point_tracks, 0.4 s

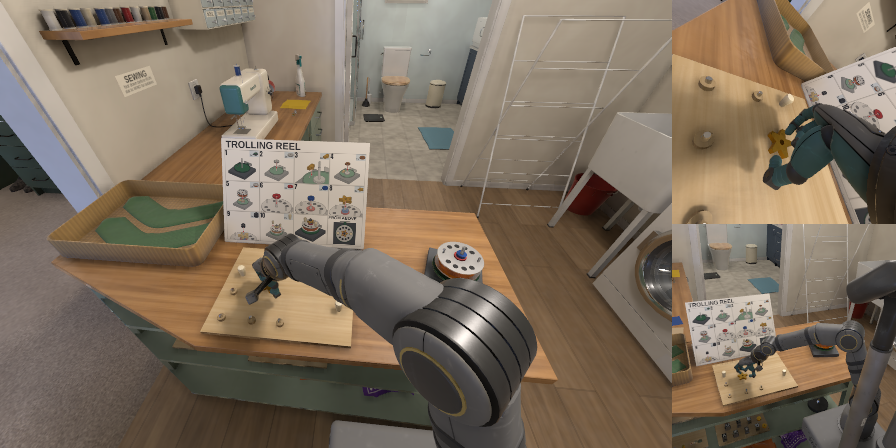R -164 152 645, 0 76 65, -64 -50 59, 22, tips 13 15 91, 14 64 92, 6 37 62. Base. Camera 566, 0 -76 -64
0: (258.2, 251.4, 0.567)
1: (271.8, 291.5, 0.632)
2: (263.2, 280.3, 0.657)
3: (0.013, 0.015, 0.091)
4: (0.014, 0.064, 0.092)
5: (0.006, 0.037, 0.062)
base: (0.000, 0.000, 0.000)

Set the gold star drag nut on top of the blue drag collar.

0: (258.9, 250.4, 0.570)
1: (272.3, 290.4, 0.636)
2: (263.7, 279.3, 0.660)
base: (0.000, 0.000, -0.001)
